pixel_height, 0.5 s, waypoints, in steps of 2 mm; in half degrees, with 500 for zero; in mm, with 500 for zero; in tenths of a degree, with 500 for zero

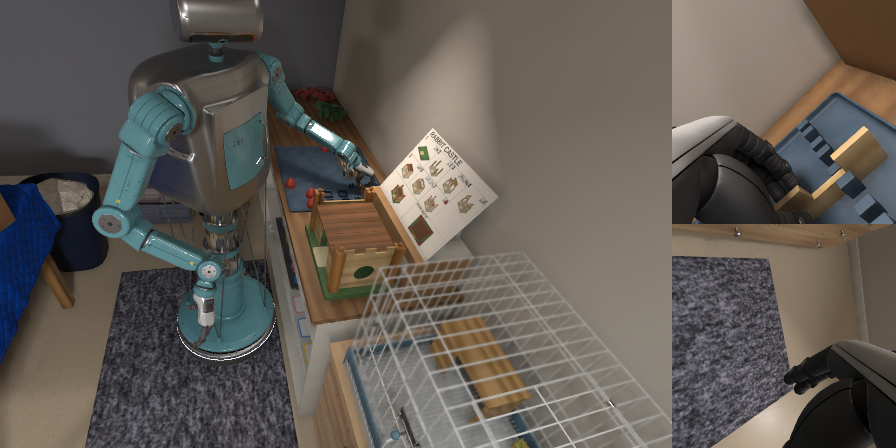R -299 1042 641, -56 83 4, 46 35 -81, 96, tips 15 -12 123, 21 106 124, 4 106 125. L 274 931 1363, 7 100 2, -96 7 -25, 20, tips 16 -29 124, 22 -65 126, 4 -64 125. Base. Camera 1774, 10 65 75, 99 -15 0

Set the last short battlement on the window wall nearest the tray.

Rt500500500m500500500 L363186422501500501489t500495500i499506500m500505500 B500500500
